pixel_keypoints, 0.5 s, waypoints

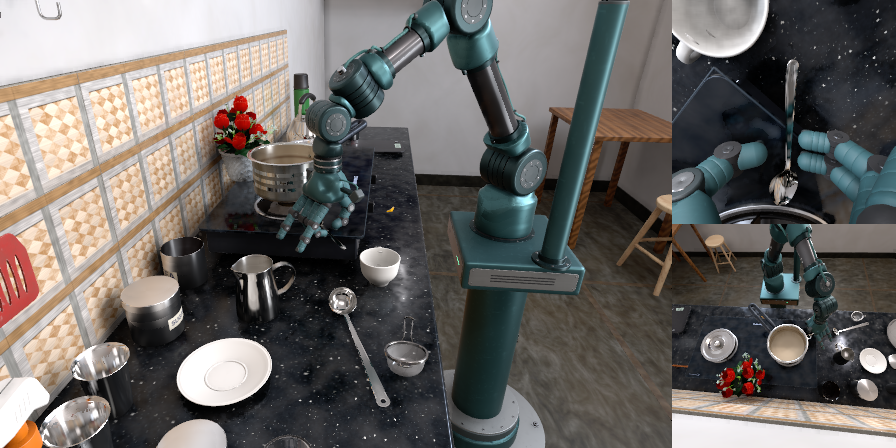R -19 16 990, -1 90 44, -77 27 -57, 25, tips 0 -24 128, 35 99 132, 12 20 131, -12 20 131, -35 101 130. Camera 545, 0 -90 -44

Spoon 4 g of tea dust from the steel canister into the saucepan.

R491429496499500498482510495t500500501i500503498m500502500r500502500l500500500
